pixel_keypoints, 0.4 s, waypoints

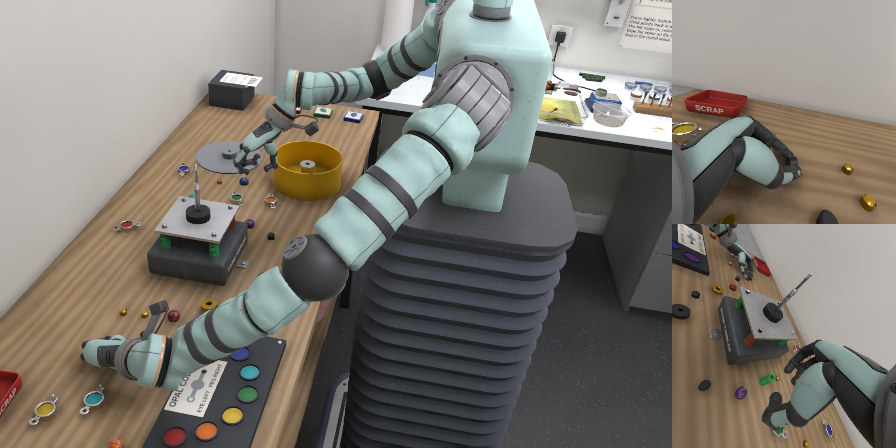R -171 -109 1353, -8 82 57, -91 17 -37, 19, tips 14 17 91, 14 61 92, 6 36 63. L -395 203 1084, -25 1 97, 97 -8 25, 4, tips 13 -26 104, 14 -48 106, 6 -37 57. Base. Camera 822, 7 -82 -57

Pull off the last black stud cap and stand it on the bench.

R420347500430421501409425499t500500500i500500500m500500500 L262684498277671497265672498t501490497i501510497m500500497 B500500500
